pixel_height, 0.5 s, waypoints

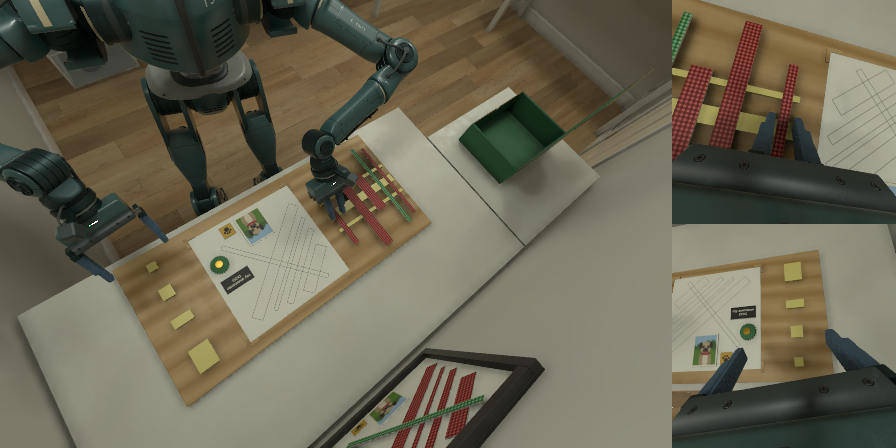R -317 646 153, 42 81 -42, -71 0 -71, 110. L 115 761 324, 34 83 -45, -80 0 -60, 24. Base. Camera 802, 14 93 35, 99 -15 0

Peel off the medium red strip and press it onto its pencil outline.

R135254156500502500500 L336211035500501500500 B500500500
